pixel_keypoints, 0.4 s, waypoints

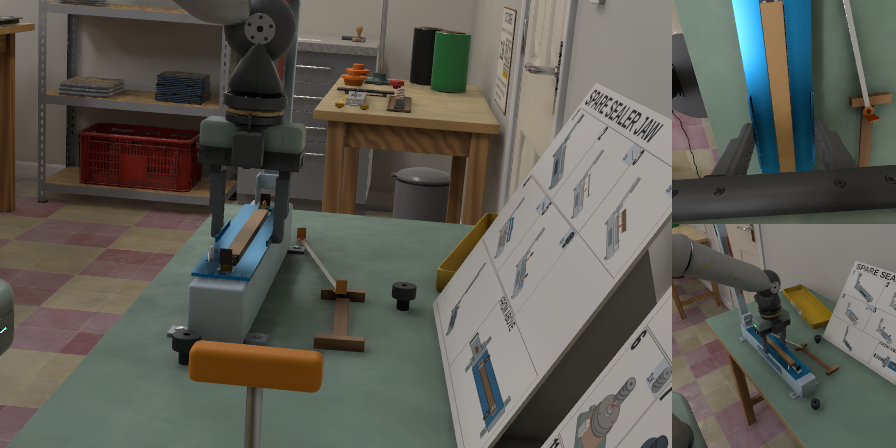R -99 5 1175, -8 97 23, 99 9 -6, 58. Base. Camera 360, 7 -97 -23

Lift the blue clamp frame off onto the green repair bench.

R419318495384475495444482496 B500500500
